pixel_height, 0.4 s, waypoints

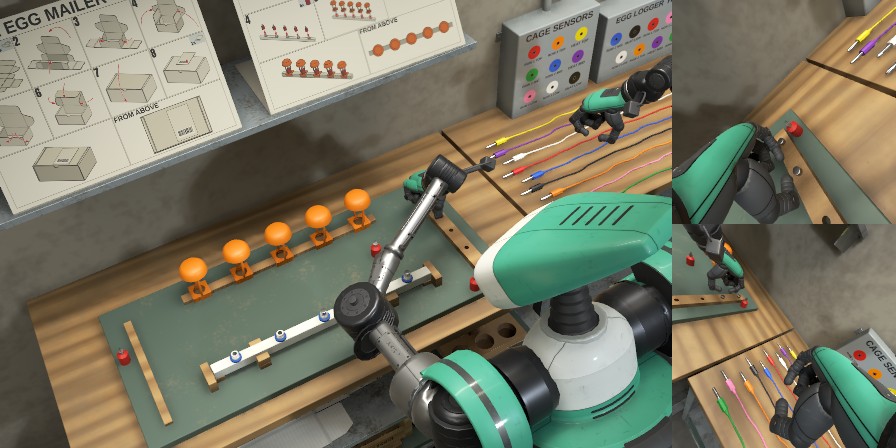R 447 1124 1309, -1 100 0, -80 -1 60, 10, tips 17 30 106, 18 65 108, 6 44 74, -10 40 66, -21 39 60. L 101 1257 1264, -1 100 -1, 34 0 -94, 10, tips 18 -29 106, 18 -65 108, 6 -44 74, -10 -40 66, -22 -39 60. Base. Camera 1306, -6 71 70, 100 9 0

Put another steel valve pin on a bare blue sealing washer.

R592138182500500500501t500500500i501499500m500500500r500500499l500500500 L434214028500500500498t500499500i500501500m500500501r500500499l501500500
